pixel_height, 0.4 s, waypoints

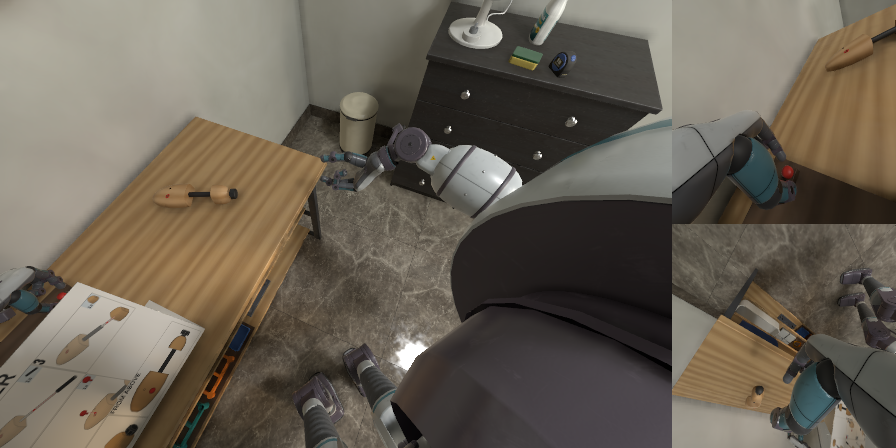R -27 602 489, -99 -1 16, -6 94 -32, 28, tips 21 25 154, 22 92 154, 9 55 92. L -754 706 147, -1 100 0, 37 0 -93, 21, tips 21 -29 153, 22 -87 155, 9 -54 93. Base. Camera 748, 0 89 46, 100 0 0

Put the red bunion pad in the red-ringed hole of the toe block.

R326169147500500500501i500500500m500500500 L058294036500500500485t500491500i501509500m500500500 B500500500
